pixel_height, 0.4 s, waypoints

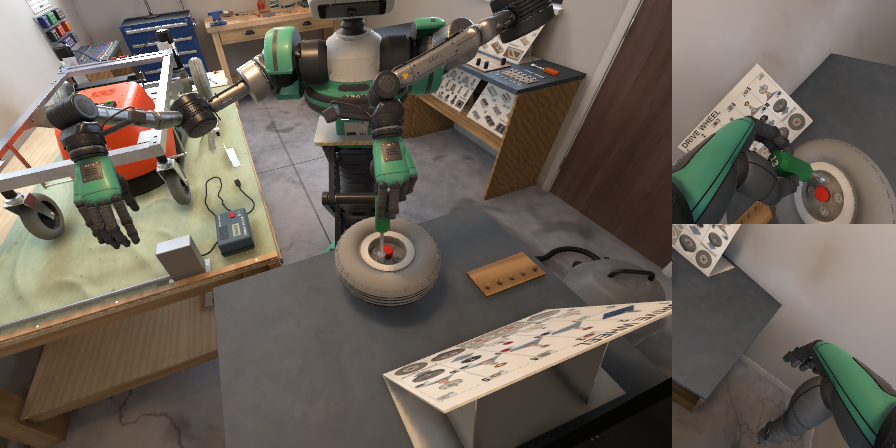R -448 409 471, 0 100 0, 39 0 -92, 95, tips 15 -8 124, 21 102 126, 4 102 125, -12 103 122, -27 100 104. L 66 421 488, -1 100 -1, -12 1 99, 24, tips 15 -26 124, 24 -65 125, 7 -65 125, -10 -43 56, -22 -42 51. Base. Camera 690, -5 69 73, 100 7 0

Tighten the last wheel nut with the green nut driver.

R131221281500500500501t500499500i500501499m500500500l500501499 L382208266500507500485t502484496i498509497m500507497r500500500l501501501 B500500500
